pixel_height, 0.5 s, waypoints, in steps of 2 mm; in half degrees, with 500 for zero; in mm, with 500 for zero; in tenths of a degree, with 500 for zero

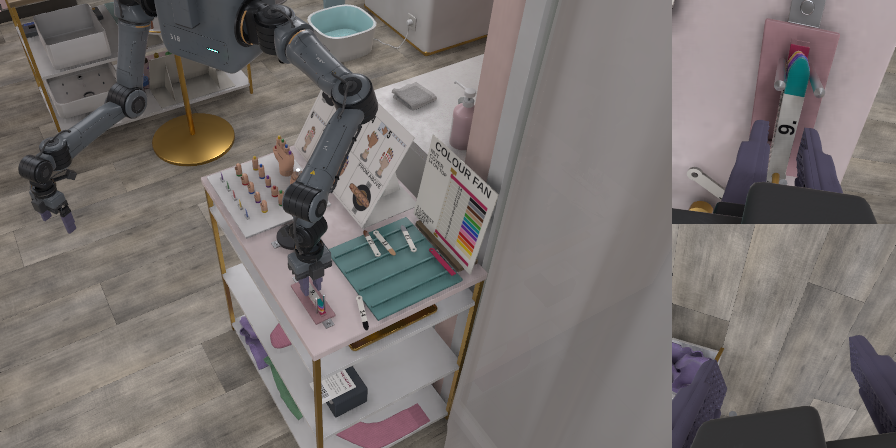R -838 1400 1386, 0 100 0, -86 0 51, 94. L -65 1265 1026, 0 100 0, -87 0 -49, 24. Base. Camera 2097, 0 71 70, 100 0 0

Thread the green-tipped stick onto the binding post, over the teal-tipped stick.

R058221348 L310271436500524500503 B500500500
